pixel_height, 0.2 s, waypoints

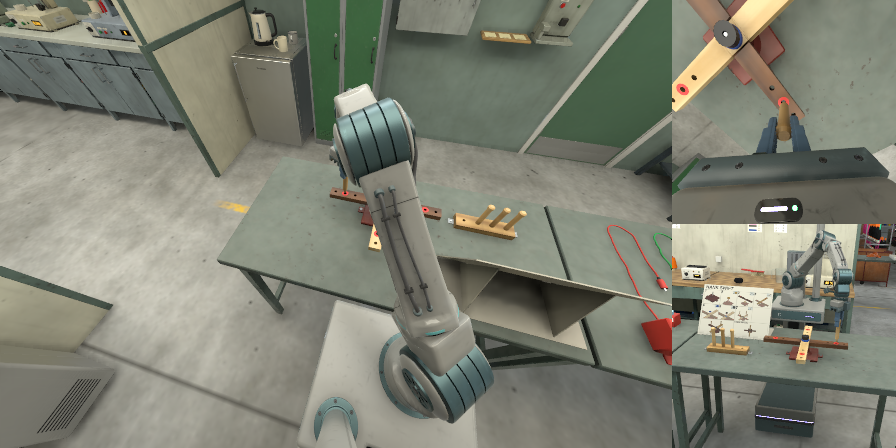R 35 541 599, 0 100 0, -74 0 -67, 18. Base. Camera 727, 0 82 57, 100 0 0

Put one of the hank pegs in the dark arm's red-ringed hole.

R345173183500500500482 B500500500
